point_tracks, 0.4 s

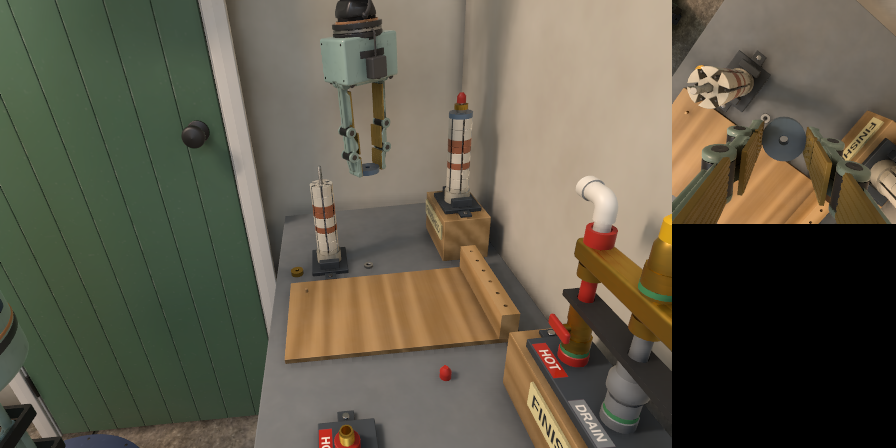R 64 -132 887, 10 88 47, 84 -33 44, 46. Base. Camera 534, -9 -88 -46
0: (361.8, 100.6, 0.831)
1: (353.1, 163.7, 0.873)
2: (378.8, 155.1, 0.902)
base: (0.000, 0.000, 0.000)

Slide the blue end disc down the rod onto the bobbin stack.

0: (320.2, 82.8, 0.805)
1: (312.9, 148.3, 0.848)
2: (339.0, 141.1, 0.875)
